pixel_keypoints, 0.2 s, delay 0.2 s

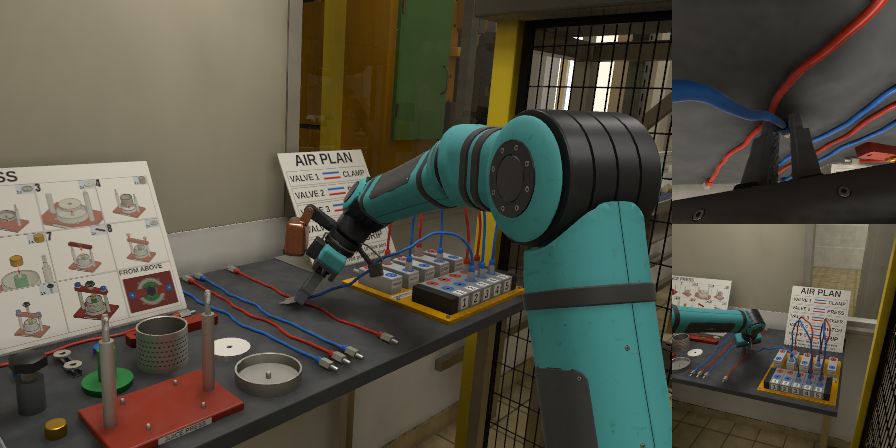R -66 140 1076, -58 79 21, -7 22 -97, 11. Base. Camera 402, 4 -97 -22

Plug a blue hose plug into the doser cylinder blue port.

R499502490468575487466580497
